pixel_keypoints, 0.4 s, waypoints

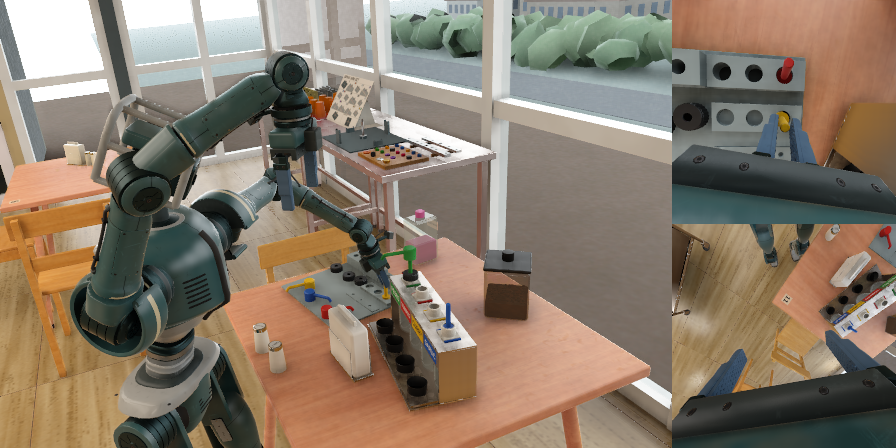R -63 -58 1033, 8 92 38, 30 -39 87, 110. L 159 188 1888, 39 80 46, 37 32 -87, 17. Base. Camera 1804, -8 -92 -38

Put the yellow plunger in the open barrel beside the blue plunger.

L534543500550589500545582500 B500500500
